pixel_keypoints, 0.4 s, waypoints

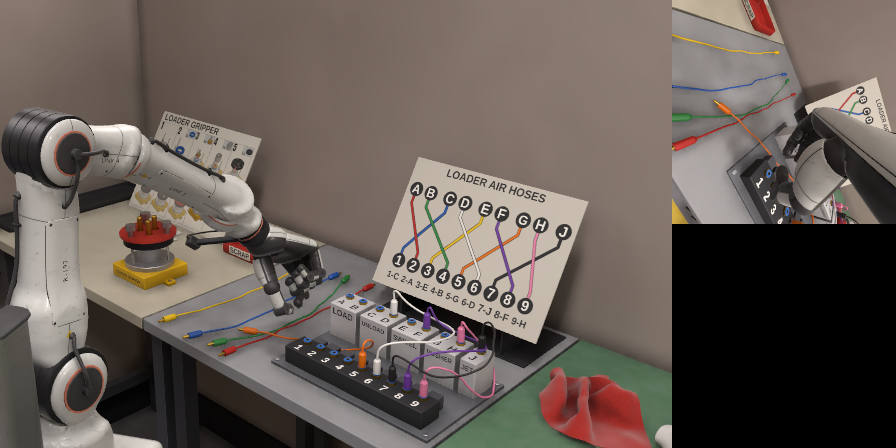R -78 174 1701, 32 94 12, 42 -25 87, 8, tips 24 46 155, 25 88 156, 9 61 105, -14 57 93, -30 55 84. Base. Camera 890, 2 -93 -36

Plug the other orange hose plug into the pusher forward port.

R435532517428617531434608534t500500500i500499500m500500500r500500500l500500499 B500500500
